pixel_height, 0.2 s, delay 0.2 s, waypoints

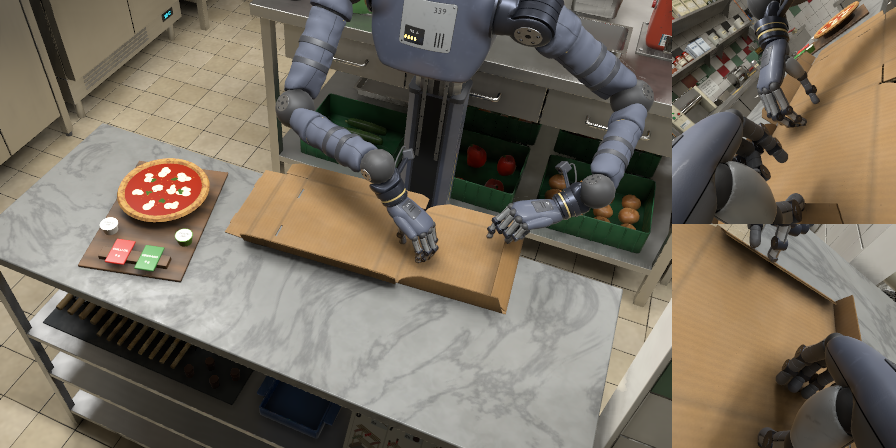R 189 1131 1011, -1 100 0, 82 1 -58, 44, tips 15 17 125, 21 76 126, 4 77 125, -12 77 122, -28 79 110. L 383 1102 1013, -45 89 -8, 88 46 14, 18, tips 15 -27 123, 15 -77 125, 6 -44 74, -10 -40 66, -21 -39 59. Base. Camera 1149, 1 72 69, 100 -1 0

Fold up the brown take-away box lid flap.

R413241029502501503503t500500500i500505501m499500501l500500500 L497211079500500501509t501510502i500500500m500500499r500500501l500500500 B500500500
